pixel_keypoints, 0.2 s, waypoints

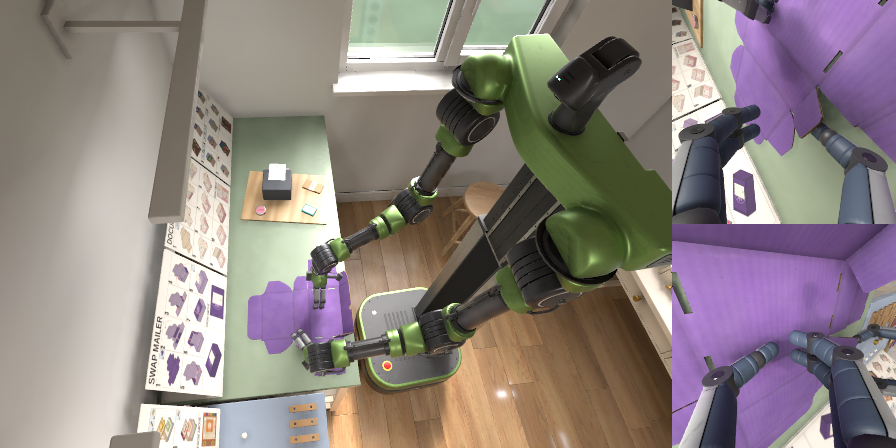R -69 293 1418, -7 93 37, 20 38 -91, 12, tips 0 -15 145, 12 14 147, -12 14 147. L -119 405 1311, -46 -15 88, 38 86 35, 52, tips 0 36 146, 12 -34 146, -12 -34 146. Base. Camera 1387, 6 -52 -85

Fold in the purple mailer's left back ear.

R483575508480610519483625497t500466505i500501500m500501500 L477681499466669498458649500t500500500i500500500m500500500 B500500500
